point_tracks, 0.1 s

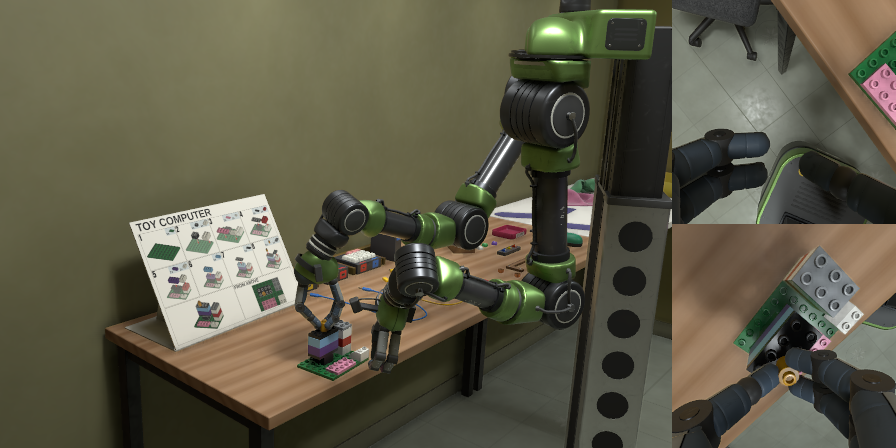R -29 202 1460, 10 96 24, 99 -13 11, 4, tips 0 -11 145, 12 10 146, -12 10 146. L 75 270 1346, -26 93 24, -9 -27 96, 19, tips 0 19 129, 12 -18 130, -12 -18 130. Base. Camera 672, 2 -97 -26
0: (315.1, 265.2, 1.430)
1: (315.7, 320.8, 1.458)
2: (326.9, 319.1, 1.461)
3: (0.000, -0.011, 0.145)
4: (0.012, 0.010, 0.146)
5: (-0.012, 0.010, 0.146)
10: (391.9, 307.3, 1.318)
11: (372.8, 359.3, 1.365)
12: (375.7, 368.8, 1.328)
13: (0.000, 0.019, 0.129)
14: (0.012, -0.018, 0.130)
15: (-0.012, -0.018, 0.130)
base: (0.000, 0.000, 0.000)

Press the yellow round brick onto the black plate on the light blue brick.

0: (315.4, 266.8, 1.431)
1: (316.9, 322.2, 1.459)
2: (326.4, 320.8, 1.461)
3: (0.000, 0.003, 0.139)
4: (0.012, -0.001, 0.142)
5: (-0.012, -0.002, 0.141)
10: (391.8, 307.4, 1.317)
11: (372.7, 359.4, 1.365)
12: (375.7, 368.9, 1.327)
13: (0.000, 0.018, 0.129)
